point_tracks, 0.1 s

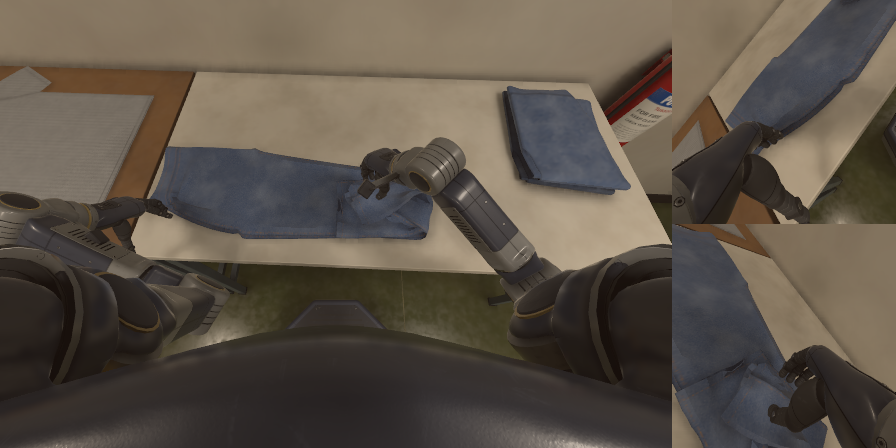R 93 -94 622, 0 41 91, -42 -83 37, 42, tips 15 18 124, 21 75 125, 4 75 125, -13 76 122, -28 77 109. L -460 20 625, -5 53 84, -38 77 -51, 96, tips 15 12 123, 21 -106 124, 4 -106 125, -13 -107 122, -28 -104 102. Base. Head 0 66. Camera 1458, 0 -41 -91
0: (380.9, 152.5, 0.513)
1: (378.8, 194.7, 0.611)
2: (367.0, 175.2, 0.634)
3: (0.015, 0.018, 0.124)
4: (0.021, 0.075, 0.125)
5: (0.004, 0.075, 0.125)
6: (-0.013, 0.076, 0.122)
7: (-0.028, 0.077, 0.109)
10: (115.7, 201.9, 0.523)
11: (130.1, 250.8, 0.595)
12: (165.5, 213.5, 0.654)
13: (0.015, 0.012, 0.123)
14: (0.021, -0.106, 0.124)
15: (0.004, -0.106, 0.125)
16: (-0.013, -0.107, 0.122)
17: (-0.028, -0.104, 0.102)
base: (0.000, 0.000, 0.000)
head: (0.000, 1.152)

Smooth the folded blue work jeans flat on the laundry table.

0: (379.9, 152.9, 0.515)
1: (377.6, 194.2, 0.614)
2: (366.6, 176.1, 0.636)
3: (0.015, 0.022, 0.124)
4: (0.021, 0.071, 0.125)
5: (0.004, 0.071, 0.125)
6: (-0.013, 0.072, 0.122)
7: (-0.028, 0.073, 0.109)
10: (115.7, 202.0, 0.523)
11: (130.1, 250.8, 0.595)
12: (165.5, 213.6, 0.654)
13: (0.016, 0.013, 0.123)
15: (0.004, -0.106, 0.126)
17: (-0.028, -0.105, 0.102)
